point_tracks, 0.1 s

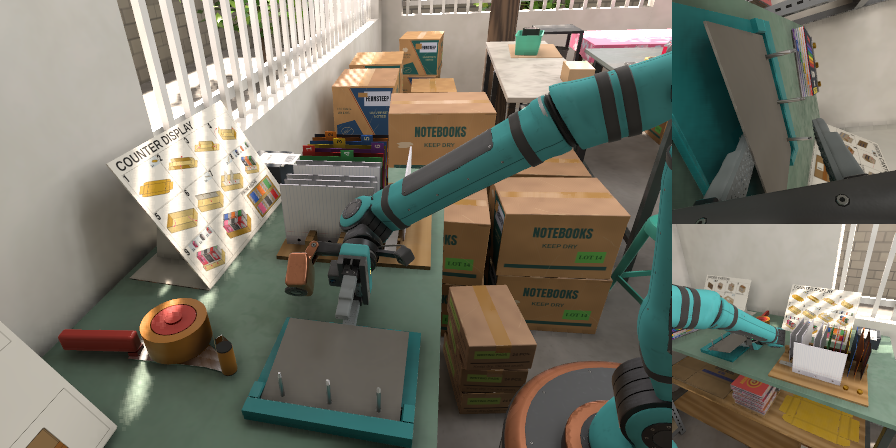R 15 156 699, -20 71 -67, -11 -70 -71, 55. Base. Camera 1369, -5 -86 -51
0: (356.9, 263.0, 0.779)
1: (346.4, 333.8, 0.725)
2: (342.0, 308.4, 0.672)
base: (0.000, 0.000, 0.000)

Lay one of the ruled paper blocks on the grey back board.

0: (356.7, 260.9, 0.777)
1: (346.7, 332.5, 0.728)
2: (341.9, 308.9, 0.673)
